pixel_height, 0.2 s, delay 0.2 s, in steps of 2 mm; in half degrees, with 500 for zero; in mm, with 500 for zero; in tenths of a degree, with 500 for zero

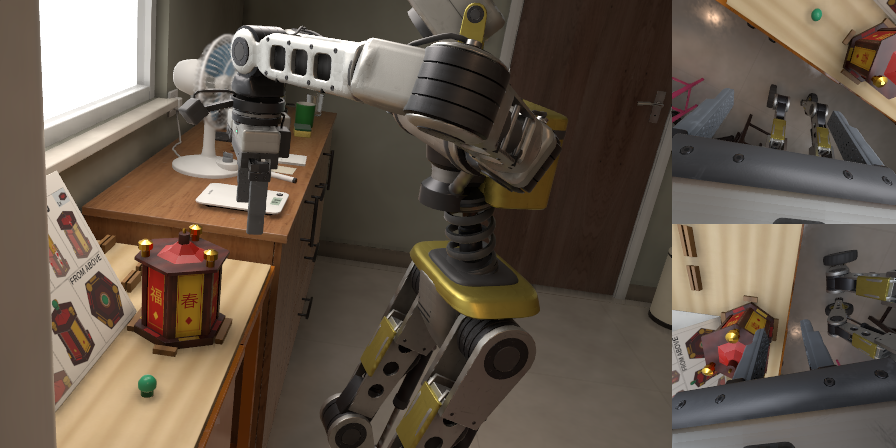R -114 365 1191, 0 100 0, 96 0 28, 38. L -82 301 823, 0 100 0, -25 0 97, 110. Base. Camera 1373, 4 35 94, 99 -12 0

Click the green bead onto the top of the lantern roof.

R265160511500497500500 L248207536500500500500 B500500500
